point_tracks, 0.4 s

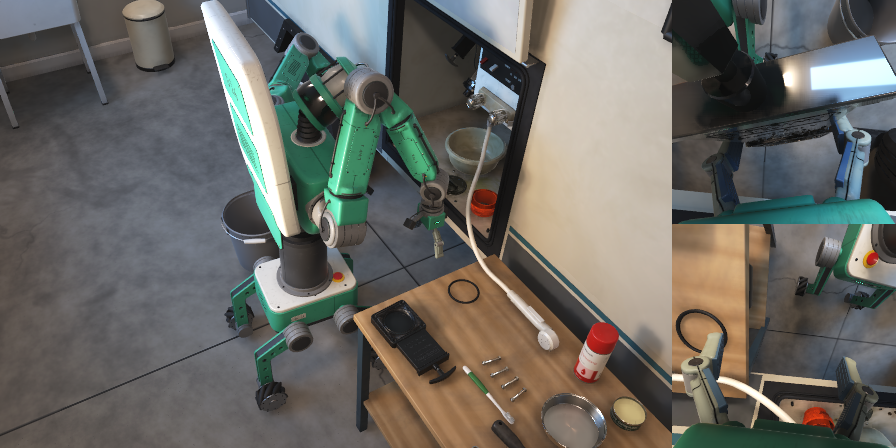R 270 52 1860, 1 72 69, -39 -63 67, 116. L 52 -184 2375, -6 78 62, -71 -47 52, 97. Base. Camera 2037, -1 -72 -69
0: (430.2, 210.6, 1.778)
1: (437.9, 255.9, 1.815)
2: (415.4, 225.9, 1.906)
10: (351.4, 146.9, 2.300)
11: (337.8, 167.5, 2.405)
12: (360.3, 180.8, 2.345)
base: (0.000, 0.000, 0.000)

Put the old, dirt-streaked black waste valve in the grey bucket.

0: (430.2, 210.5, 1.777)
1: (437.9, 255.9, 1.815)
2: (415.4, 225.9, 1.906)
10: (323.8, 146.9, 2.376)
11: (311.8, 167.7, 2.476)
12: (332.5, 179.0, 2.425)
